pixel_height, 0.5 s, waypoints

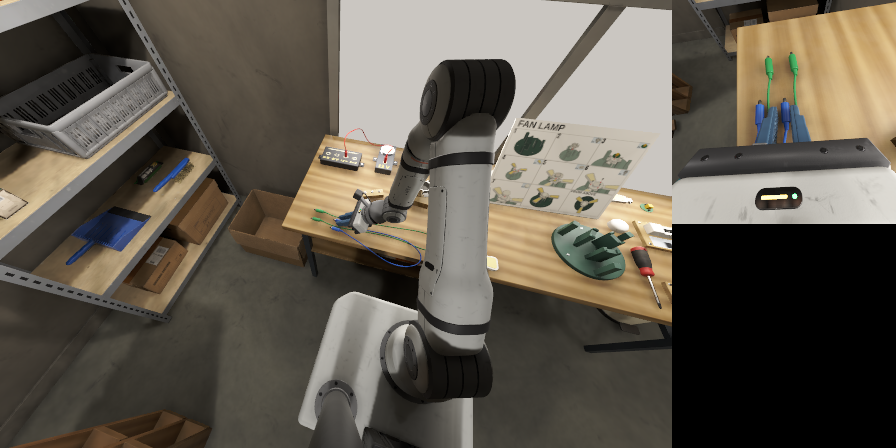R 19 691 451, -70 67 25, 34 0 94, 17. Base. Camera 708, 0 85 53, 100 0 0

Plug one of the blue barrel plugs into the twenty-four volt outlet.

R340220015499500500484 B500500500
